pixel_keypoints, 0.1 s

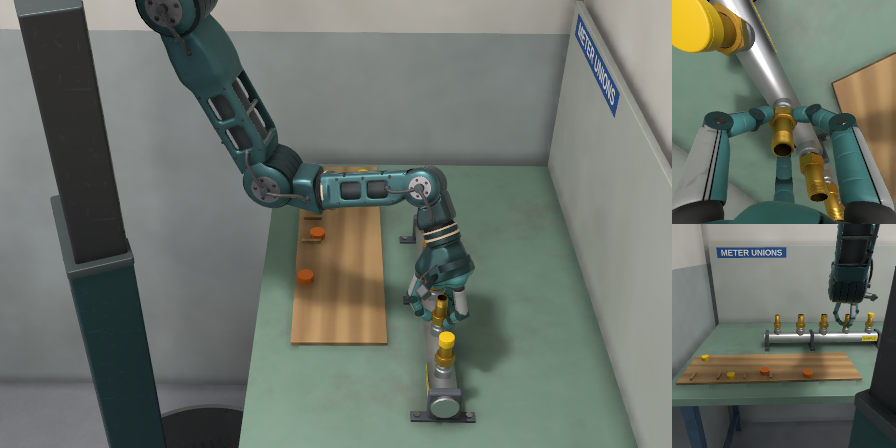R 184 158 1521, 0 80 60, -52 -51 68, 25, tips 0 -22 151, 17 10 151, -17 10 151. Base. Camera 1960, 0 -80 -60

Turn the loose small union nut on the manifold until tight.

R608554500611645499594620501t500498500i501501500m499501500 B500500500
